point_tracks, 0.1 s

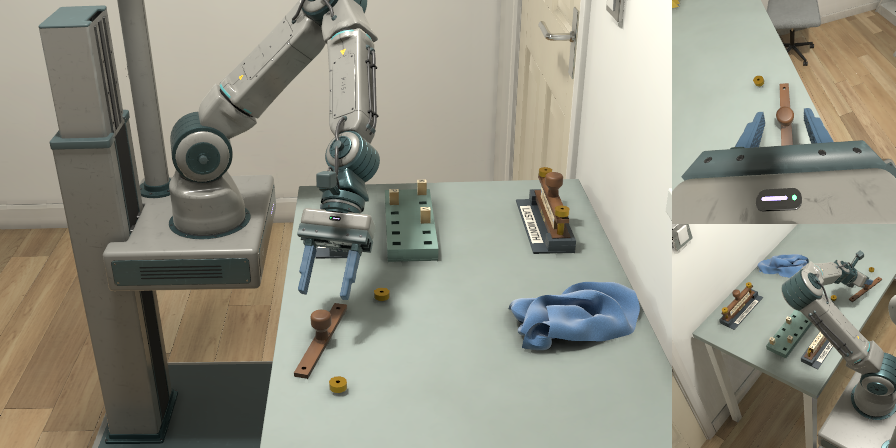R -18 98 1387, -20 92 -34, -96 -11 27, 56. Camera 1594, -4 -88 -47
0: (339.0, 215.4, 1.428)
1: (347.3, 290.3, 1.377)
2: (300.1, 284.1, 1.398)

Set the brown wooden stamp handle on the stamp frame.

0: (338.5, 216.3, 1.428)
1: (346.9, 291.1, 1.377)
2: (299.7, 285.0, 1.398)
